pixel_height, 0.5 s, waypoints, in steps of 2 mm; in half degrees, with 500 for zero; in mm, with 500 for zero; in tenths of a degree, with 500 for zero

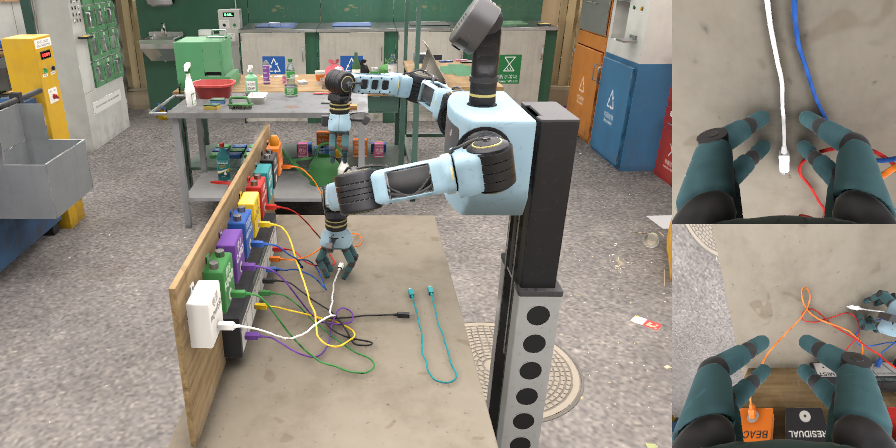R 2 542 1739, -2 100 0, -5 0 -100, 30, tips 18 -23 131, 19 23 131, -19 23 131, -19 -24 131. L -6 791 1476, 1 100 2, -97 1 23, 30, tips 19 23 131, 19 -23 131, -19 -23 131, -19 23 131. Base. Camera 1657, -1 40 92, 100 1 0

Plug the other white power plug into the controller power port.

R338155558500500500501i500500500m500500500r500500500 L337266433500498501500i500499500m500500501r500500500 B500500500
